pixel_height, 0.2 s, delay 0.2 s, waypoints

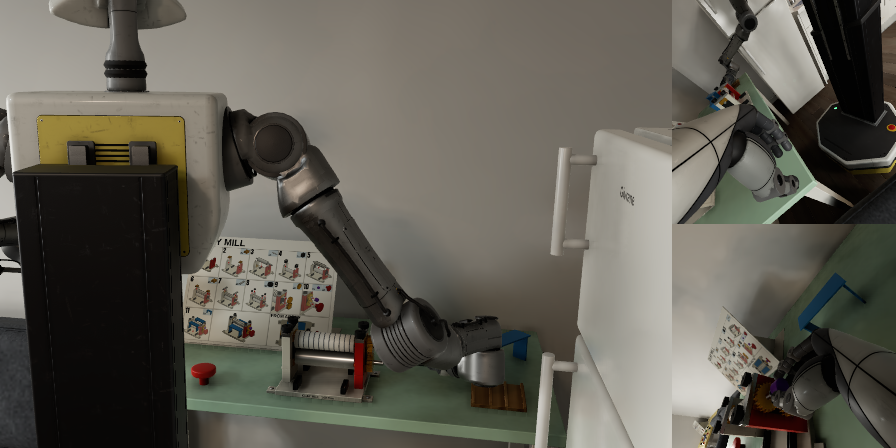R 136 602 1448, -98 -1 18, 17 31 94, 13, tips 16 36 134, 26 66 135, 6 65 135, -11 46 60. L -612 574 1435, 0 100 0, -95 0 31, 36, tips 14 -25 134, 26 -77 136, 6 -77 135, -11 -43 71. Base. Camera 707, 0 21 98, 100 -1 0

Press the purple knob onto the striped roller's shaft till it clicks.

R392346105500500500488t499521492i498488496m500490496r500499501 L062333132501501500499t500500500r500499499
